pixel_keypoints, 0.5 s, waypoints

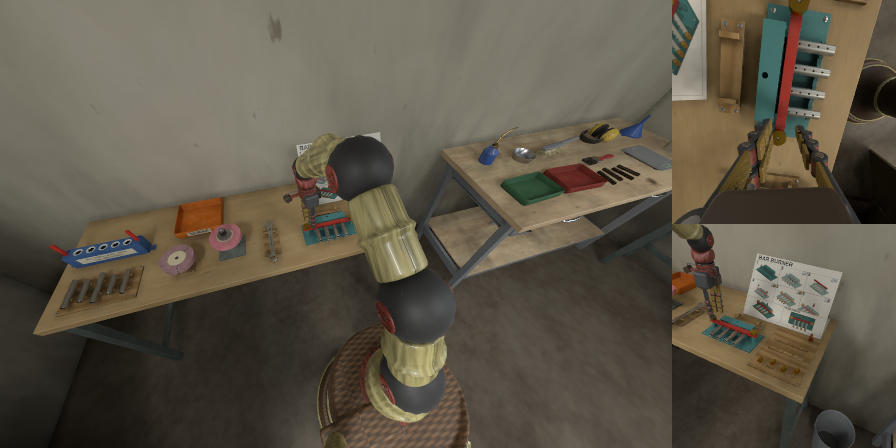R -108 -16 967, -1 62 78, 46 70 -55, 36. Camera 840, 0 -62 -78

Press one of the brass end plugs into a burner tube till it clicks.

R507467510502493497511498518
